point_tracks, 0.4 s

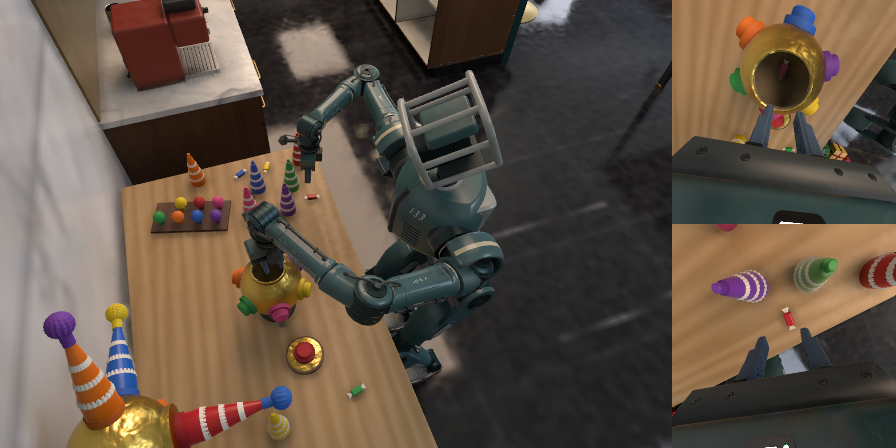R -95 -171 1600, -6 60 80, 0 -80 60, 46. L -165 110 1232, 0 59 81, 91 -34 25, 29. Base. Camera 1334, -1 -59 -81
0: (307.5, 147.4, 1.504)
1: (306.7, 180.2, 1.580)
2: (307.4, 166.1, 1.620)
10: (267.0, 239.1, 1.135)
11: (281.0, 261.4, 1.238)
12: (263.5, 268.2, 1.226)
base: (0.000, 0.000, 0.000)

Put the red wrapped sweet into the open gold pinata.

0: (307.6, 157.5, 1.550)
1: (310.6, 188.3, 1.629)
2: (308.8, 174.2, 1.667)
10: (300.1, 262.0, 1.087)
11: (306.6, 281.2, 1.195)
12: (293.2, 293.7, 1.171)
